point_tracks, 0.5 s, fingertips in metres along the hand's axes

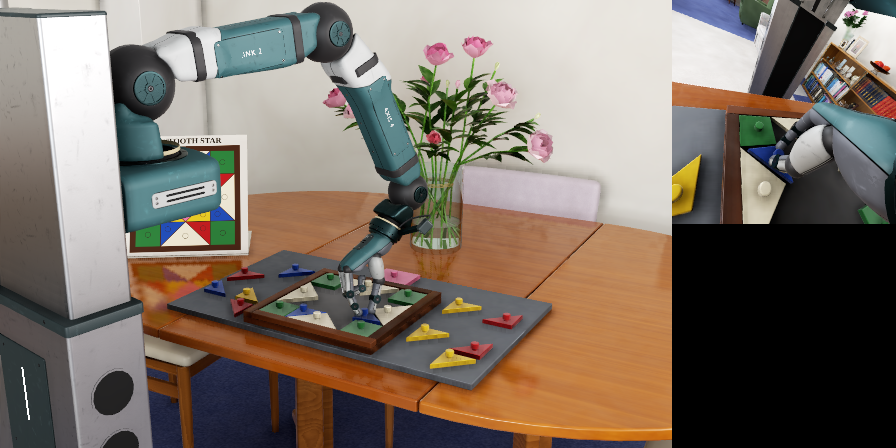R 52 155 1530, 9 99 7, -94 11 -31, 3, tips 15 33 124, 16 58 125, 7 45 65. Base. Camera 1338, -1 -96 -29
0: (357.5, 242.6, 1.521)
1: (368.8, 306.0, 1.533)
2: (357.1, 307.7, 1.526)
3 thumb: (0.015, 0.033, 0.124)
4 index: (0.016, 0.058, 0.125)
5 middle: (0.007, 0.045, 0.065)
base: (0.000, 0.000, 0.000)

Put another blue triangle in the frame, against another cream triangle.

0: (362.2, 245.5, 1.510)
1: (373.8, 308.9, 1.527)
2: (360.2, 310.9, 1.518)
3 thumb: (0.015, 0.030, 0.124)
4 index: (0.016, 0.062, 0.126)
